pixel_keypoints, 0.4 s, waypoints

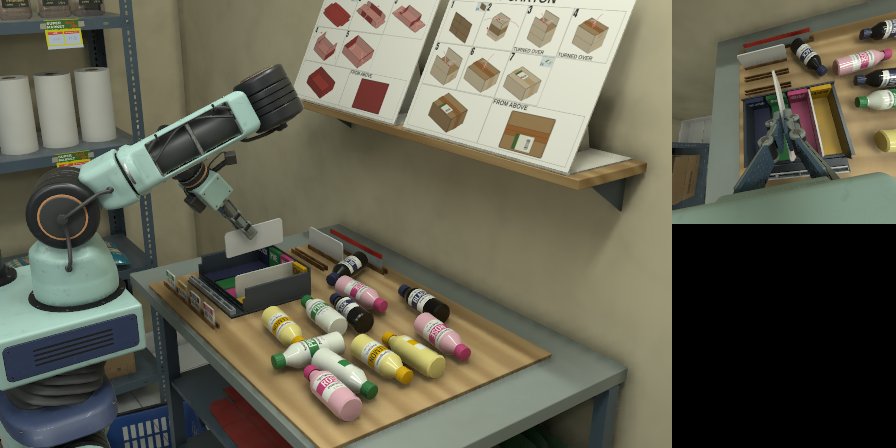R -198 13 1645, 49 59 64, 62 27 -73, 3. Base. Camera 726, -1 -94 -34

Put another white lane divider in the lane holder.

R376466501407514498410517500 B500500500
